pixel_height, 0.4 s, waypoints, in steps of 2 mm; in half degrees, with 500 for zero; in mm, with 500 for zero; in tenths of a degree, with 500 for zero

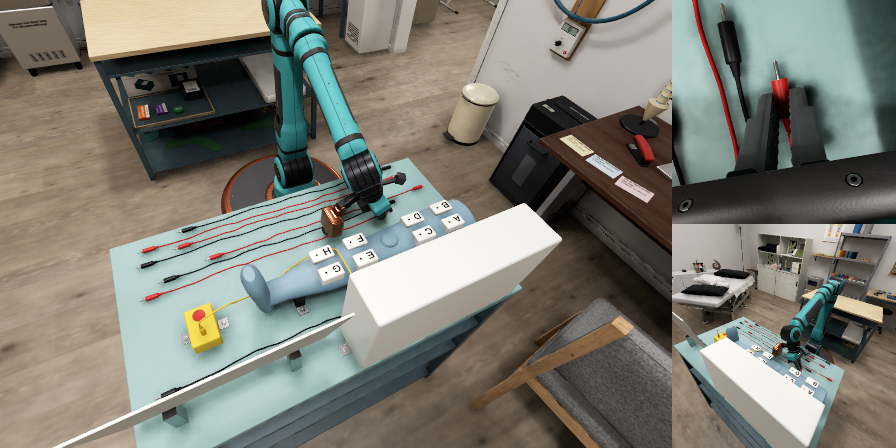R 184 785 659, 37 91 20, 46 0 -89, 10. Base. Camera 1651, 5 79 61, 100 -7 0

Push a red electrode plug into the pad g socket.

R380209442500500500490 B500500500
